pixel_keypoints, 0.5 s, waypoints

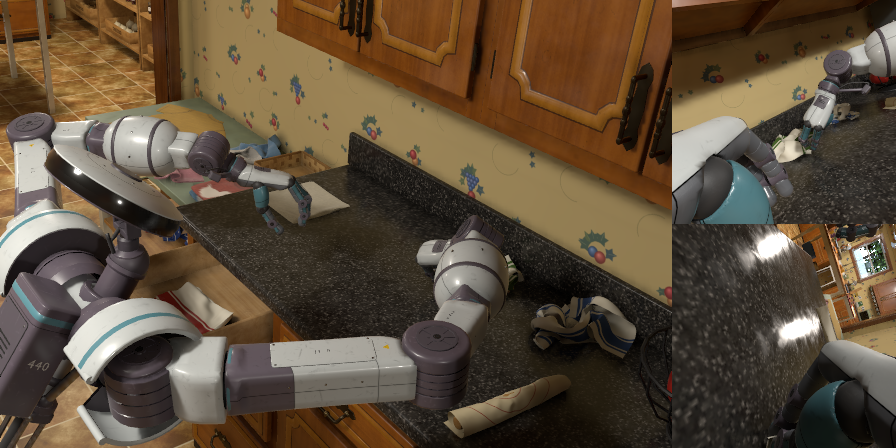R 258 133 1914, 26 54 80, -81 -32 48, 0, tips 21 50 154, 30 62 155, 4 62 155. L -111 -3 1890, 35 89 28, -93 36 -2, 35, tips 21 -30 153, 30 -86 154, 6 -86 154. Base. Camera 1957, 6 -88 -47

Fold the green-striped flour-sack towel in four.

R596512484607556484600551484t504536483i498476488m502488493 L435429500441504500465489500t500500500i500500500m500500500 B500500500
